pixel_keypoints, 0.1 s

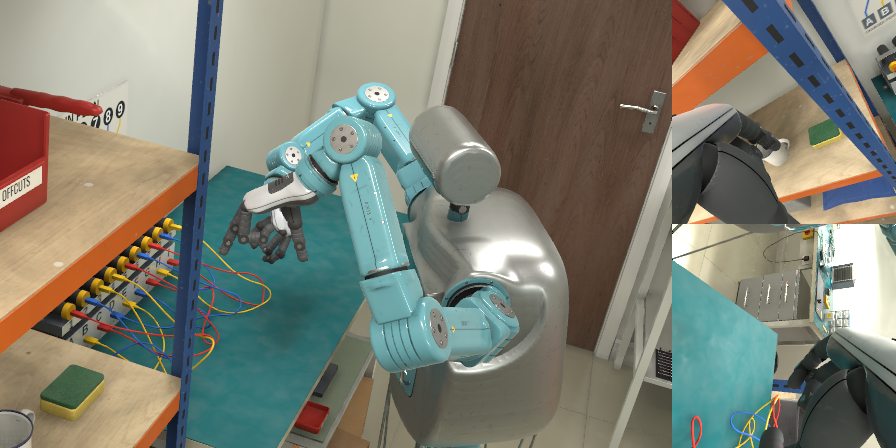R -169 67 1923, -62 78 9, 49 47 -73, 27, tips 16 18 107, 16 75 108, 6 44 74. L -108 41 1345, -14 88 46, 99 8 14, 72, tips 15 12 123, 16 -105 124, 6 -44 74. Base. Camera 1938, 14 -88 -46

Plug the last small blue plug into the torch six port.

R458480499419538500430556498t500500500i500501500m500499500 L436431500458543500394535500t500500500i500500500m500500500 B500500500
